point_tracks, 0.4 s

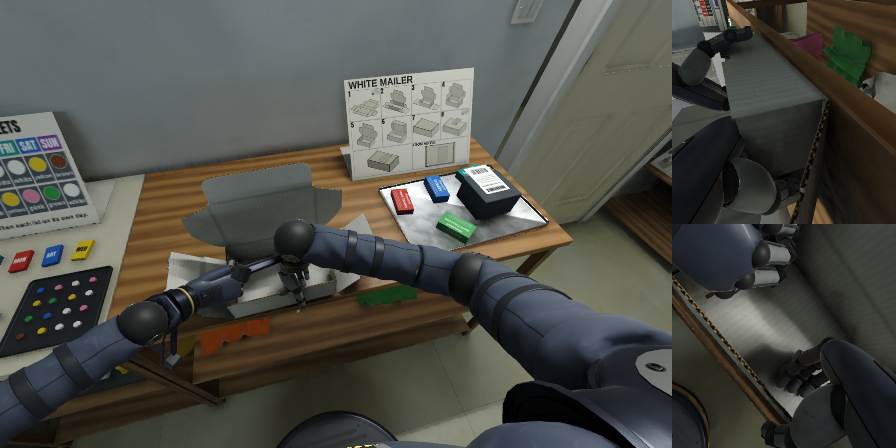R -91 164 658, 21 85 48, -47 -34 82, 38, tips 15 18 124, 21 70 125, 4 72 125, -13 75 122, -27 76 110. L -249 120 678, -16 -26 95, -99 9 -14, 0, tips 15 -39 124, 21 -52 126, 4 -51 124, -12 -49 122, -27 -48 109. Base. Head -14 50. Camera 635, 0 -64 -77
0: (280.2, 252.4, 0.600)
1: (300.3, 301.4, 0.634)
2: (291.5, 287.7, 0.681)
3: (0.015, 0.018, 0.124)
4: (0.021, 0.070, 0.125)
5: (0.004, 0.072, 0.125)
6: (-0.013, 0.075, 0.122)
7: (-0.027, 0.076, 0.110)
10: (219.1, 299.8, 0.563)
11: (226.1, 274.1, 0.676)
12: (234.8, 273.2, 0.679)
13: (0.015, -0.039, 0.124)
14: (0.021, -0.052, 0.126)
15: (0.004, -0.051, 0.124)
16: (-0.012, -0.049, 0.122)
17: (-0.027, -0.048, 0.109)
base: (0.000, 0.000, 0.000)
head: (-0.246, 0.873)

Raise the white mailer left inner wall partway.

0: (280.3, 252.4, 0.603)
1: (301.1, 302.3, 0.633)
2: (291.0, 286.8, 0.686)
3: (0.015, 0.019, 0.124)
4: (0.021, 0.080, 0.126)
5: (0.004, 0.078, 0.126)
7: (-0.027, 0.077, 0.110)
10: (219.4, 300.4, 0.567)
11: (226.3, 274.9, 0.680)
12: (234.9, 274.0, 0.683)
13: (0.017, -0.068, 0.111)
14: (0.019, -0.031, 0.116)
15: (0.005, -0.047, 0.121)
16: (-0.011, -0.043, 0.118)
head: (-0.245, 0.873)
